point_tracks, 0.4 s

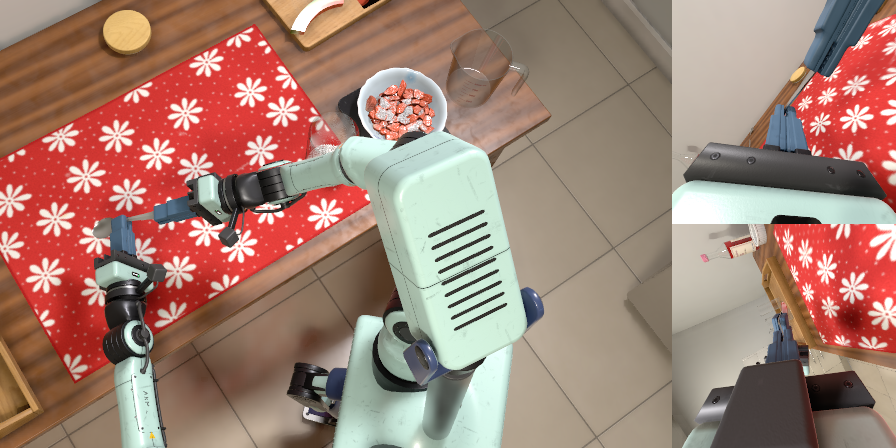R -306 -17 1523, -94 24 26, 33 37 87, 2. L -381 2 1537, -16 -88 45, 51 31 80, 3. Camera 1658, 8 -32 -94
0: (223.1, 196.5, 1.493)
1: (158.4, 210.8, 1.514)
2: (164.7, 215.5, 1.533)
10: (124.2, 285.3, 1.482)
11: (125.4, 225.9, 1.546)
12: (116.0, 221.8, 1.527)

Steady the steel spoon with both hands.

0: (222.9, 196.4, 1.492)
1: (158.6, 211.0, 1.515)
2: (164.5, 215.3, 1.532)
10: (124.3, 285.4, 1.483)
11: (131.1, 228.5, 1.558)
12: (110.1, 219.2, 1.516)
